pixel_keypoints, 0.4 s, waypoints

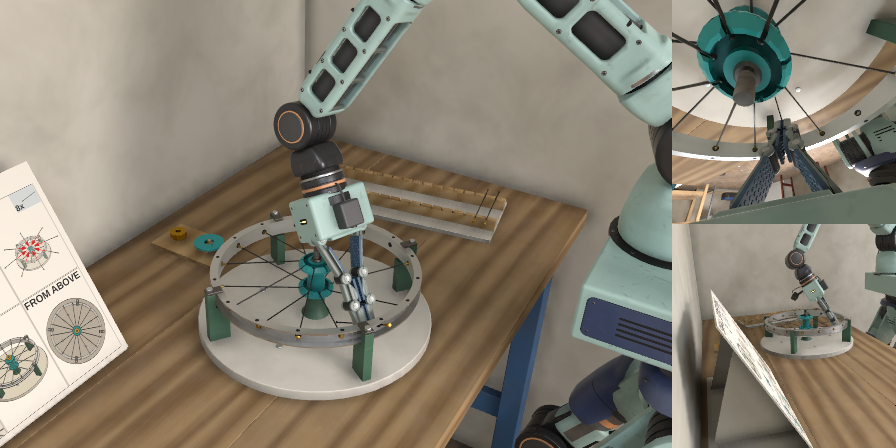R 37 129 1097, 28 95 9, 80 -29 53, 0. Base. Camera 752, 3 -86 -51

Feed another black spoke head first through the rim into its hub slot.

R515506468521628497530621495 B500500500
